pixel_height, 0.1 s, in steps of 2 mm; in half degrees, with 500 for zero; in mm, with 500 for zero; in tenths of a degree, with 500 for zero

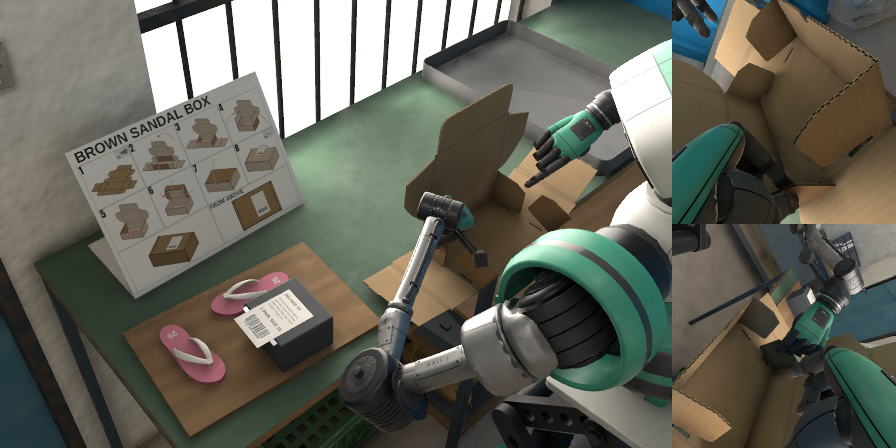R 421 896 1098, -37 91 21, -71 -13 -69, 71, tips 15 -12 123, 15 105 124, 6 44 76, -10 40 70, -21 38 65. L 212 990 994, -28 92 27, -74 -2 -67, 0, tips 14 -39 124, 17 -50 125, 6 -45 63, -10 -43 56, -22 -42 51. Base. Camera 1867, 0 69 73, 100 -1 0

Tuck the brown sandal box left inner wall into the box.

R544172485500500500499t500500500i500500500m500500499r500500498l500500496 L439244436499500500501t507467483i507531482m500500500r500500500l500500500 B500500500
